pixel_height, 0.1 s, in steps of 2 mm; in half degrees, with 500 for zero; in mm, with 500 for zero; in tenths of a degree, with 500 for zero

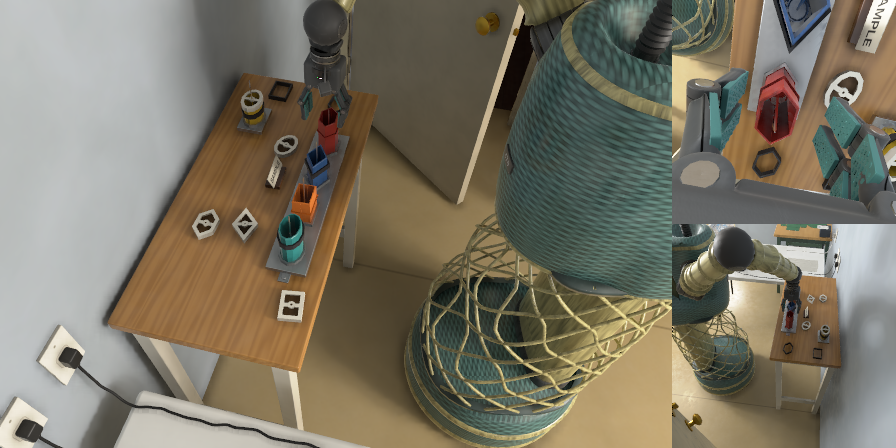R -14 829 939, -1 100 0, -96 0 28, 74. Base. Camera 1811, 1 80 60, 100 -1 0

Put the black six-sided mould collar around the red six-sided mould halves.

R329095491500504500500 B500500500
